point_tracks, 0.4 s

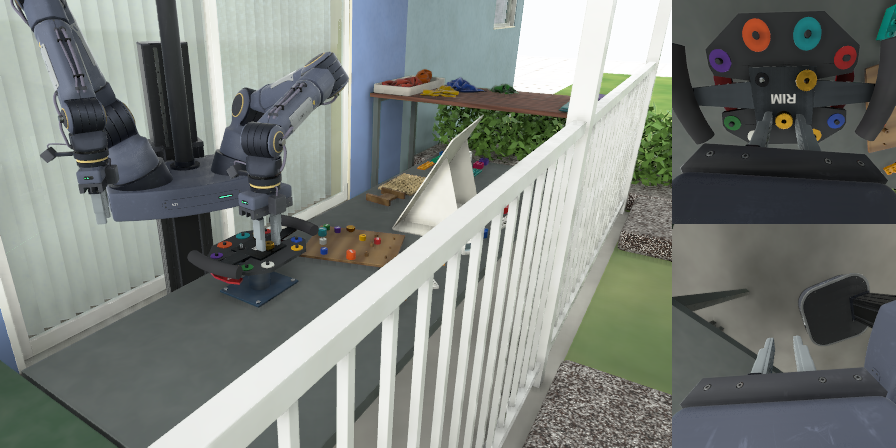R -523 -19 1168, 0 92 39, -20 -38 90, 27. L -146 38 1124, 0 92 39, 65 -30 70, 33. Base. Camera 597, 0 -92 -39
0: (92.3, 163.1, 1.121)
1: (100.0, 218.6, 1.147)
2: (104.3, 210.9, 1.189)
10: (264.4, 188.1, 1.077)
11: (276.2, 236.8, 1.142)
12: (258.2, 244.6, 1.105)
base: (0.000, 0.000, 0.000)

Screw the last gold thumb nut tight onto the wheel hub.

0: (92.4, 163.2, 1.121)
1: (100.0, 218.6, 1.147)
2: (104.2, 210.9, 1.189)
10: (264.3, 182.9, 1.074)
11: (276.1, 232.0, 1.140)
12: (258.2, 239.7, 1.103)
